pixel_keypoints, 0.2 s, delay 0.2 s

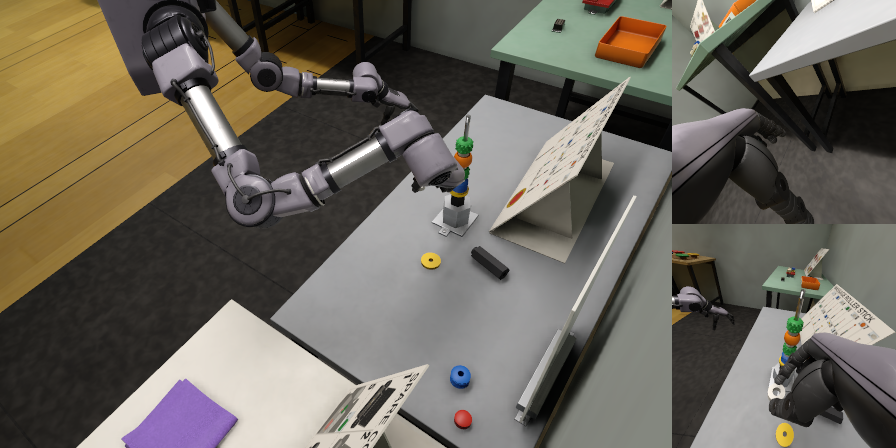R 189 -88 1081, -24 41 88, 78 -47 42, 10, tips 15 27 125, 21 59 126, 5 45 63, -12 43 56, -28 40 51. L 214 -341 1713, 8 68 73, -97 21 -8, 96, tips 15 12 123, 26 -105 124, 5 -106 125, -16 -106 122, -40 -102 103. Base. Camera 1705, -8 -68 -73

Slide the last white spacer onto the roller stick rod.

R655327464625379475632375469t502512497i499489496m500500500r500500500l500500500 L561305500545355500577346500 B500500500
